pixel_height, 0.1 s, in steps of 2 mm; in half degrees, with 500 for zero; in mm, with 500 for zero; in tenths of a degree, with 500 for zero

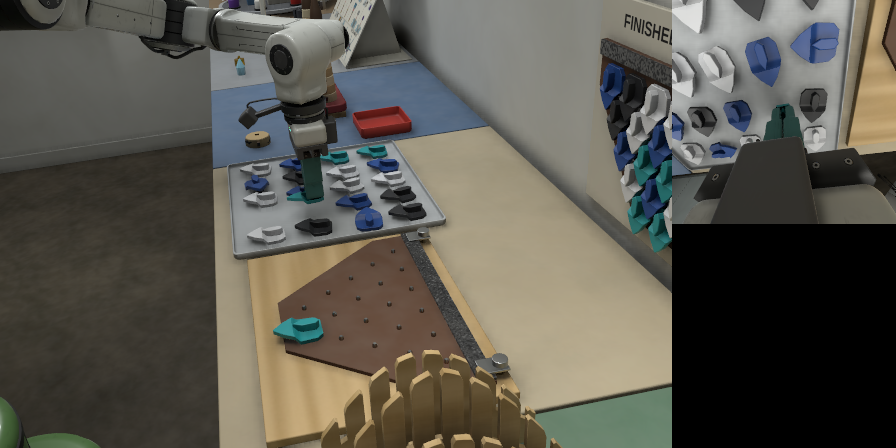R -83 479 1001, 0 100 0, 19 0 -98, 6. Base. Camera 1334, -5 48 88, 100 10 0

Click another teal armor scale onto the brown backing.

R310190438500501500494 B500500500
